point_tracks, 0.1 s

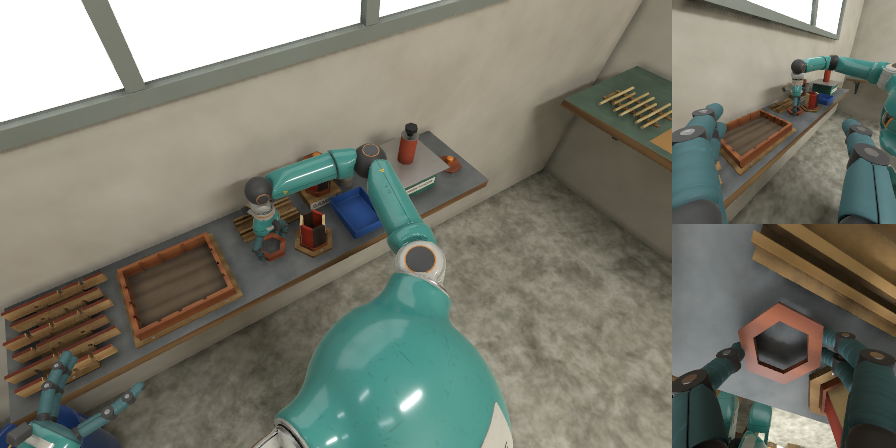R -194 62 1114, 0 62 78, 50 -68 54, 77, tips 0 -50 145, 12 44 147, -12 45 146. L -420 271 661, 32 -70 64, 94 28 -17, 126, tips 0 75 145, 12 -74 147, -12 -74 147. Base. Camera 937, 0 -62 -78
0: (264.6, 218.4, 1.020)
1: (260.7, 255.4, 1.087)
2: (279.8, 232.5, 1.140)
3: (0.000, -0.050, 0.145)
4: (0.012, 0.044, 0.147)
5: (-0.012, 0.045, 0.146)
10: (44.1, 447.8, 0.584)
11: (134.5, 389.4, 0.649)
12: (66.1, 360.7, 0.674)
13: (0.000, 0.075, 0.145)
14: (0.012, -0.074, 0.147)
15: (-0.012, -0.074, 0.147)
base: (0.000, 0.000, 0.000)

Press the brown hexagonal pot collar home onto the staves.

0: (264.0, 210.9, 0.996)
1: (261.6, 247.3, 1.068)
2: (278.2, 227.7, 1.112)
3: (0.000, -0.001, 0.131)
4: (0.012, 0.005, 0.137)
5: (-0.012, 0.007, 0.137)
10: (44.0, 447.8, 0.584)
11: (134.5, 389.5, 0.649)
12: (66.0, 360.8, 0.674)
